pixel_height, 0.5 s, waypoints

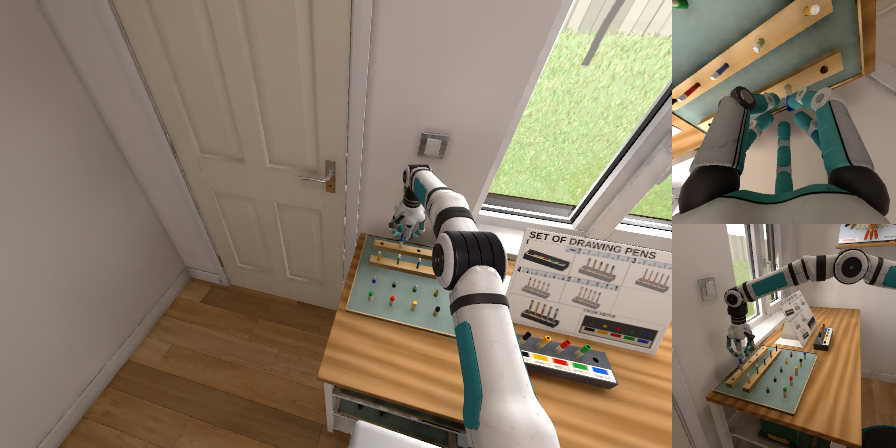R 247 723 732, 3 100 7, 13 -8 99, 28, tips 0 -22 147, 21 -7 146, 13 18 147, -13 18 146, -21 -7 146. Base. Camera 845, 0 68 73, 100 0 0

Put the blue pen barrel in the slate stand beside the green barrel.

R402230116501500500501t500500500i500500500m500500500r501499500l500500500 B500500500
